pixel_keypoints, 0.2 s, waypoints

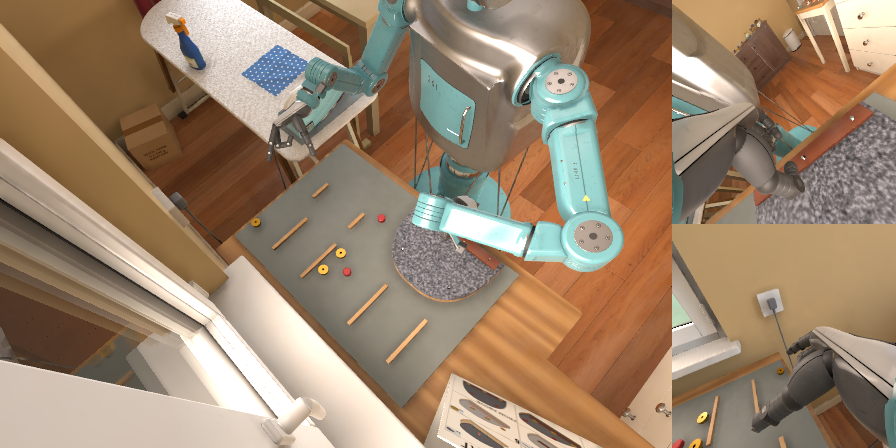R -118 -182 1094, 12 99 12, -99 11 8, 72, tips 15 -12 123, 15 105 124, 6 44 75. L 303 6 1038, 12 47 88, -72 65 -25, 26, tips 16 -18 107, 17 -75 108, 6 -43 74. Base. Camera 1043, -12 -46 -88

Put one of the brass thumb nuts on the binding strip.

R447321491469388491437394490t500500500i500500500m500500501 L628461489614509490628488491t500500500i500500500m500500500
